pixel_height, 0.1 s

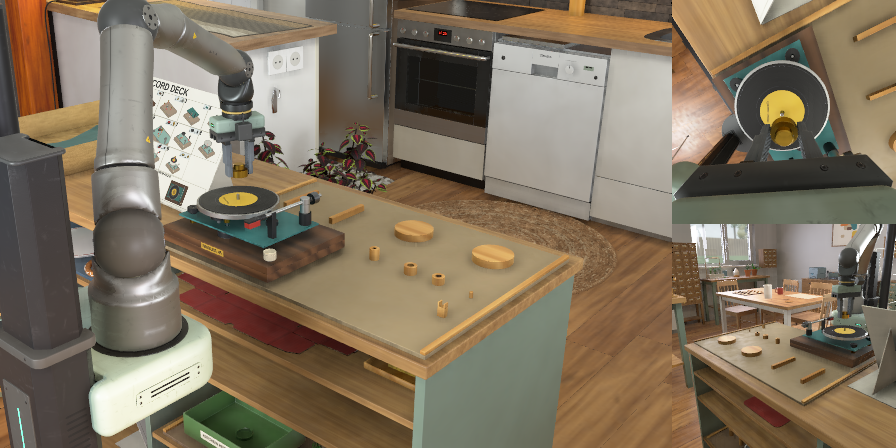R -207 605 1767, 0 100 0, 87 0 49, 36. Base. Camera 784, 0 38 92, 100 -1 0

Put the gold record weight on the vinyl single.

R237168178500500500492 B500500500
